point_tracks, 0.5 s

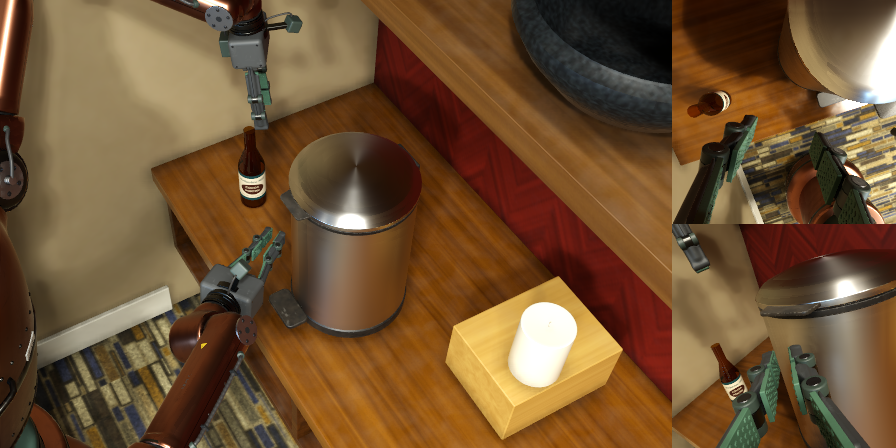R -117 30 1618, 38 -57 72, 92 32 -24, 14. L -138 -218 1670, 9 68 73, -3 73 -68, 60. Camera 1582, 3 -64 -76
0: (239.9, 280.6, 1.531)
1: (261.9, 236.6, 1.622)
2: (278.9, 242.6, 1.614)
10: (251.2, 53.8, 1.582)
11: (259.3, 120.3, 1.643)
12: (262.8, 92.8, 1.697)

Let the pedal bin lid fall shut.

0: (221.5, 298.8, 1.507)
1: (236.4, 250.0, 1.602)
2: (270.6, 262.4, 1.586)
10: (251.2, 53.9, 1.582)
11: (259.3, 120.3, 1.643)
12: (262.9, 92.8, 1.697)
